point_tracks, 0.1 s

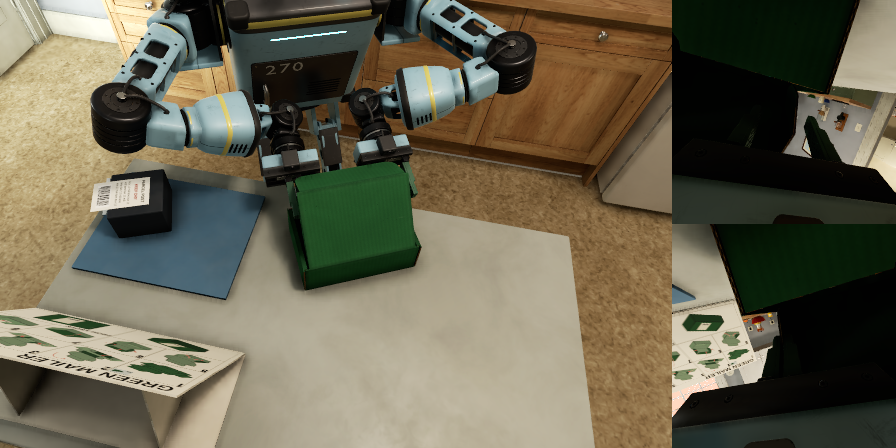R -71 -25 883, 20 92 -35, 98 -17 10, 2. L 123 -61 921, 27 91 -32, 95 -20 24, 60. Base. Camera 1714, 3 -59 -81
0: (288.6, 157.1, 0.924)
1: (292.9, 211.4, 0.882)
2: (304.1, 209.5, 0.884)
10: (377.9, 142.7, 0.959)
11: (413.7, 189.3, 0.930)
12: (377.4, 196.7, 0.911)
base: (0.000, 0.000, 0.000)

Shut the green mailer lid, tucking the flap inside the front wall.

0: (289.0, 157.7, 0.924)
1: (293.7, 212.1, 0.883)
2: (303.8, 210.4, 0.885)
10: (376.9, 134.0, 0.966)
11: (412.1, 180.4, 0.938)
12: (376.0, 187.5, 0.919)
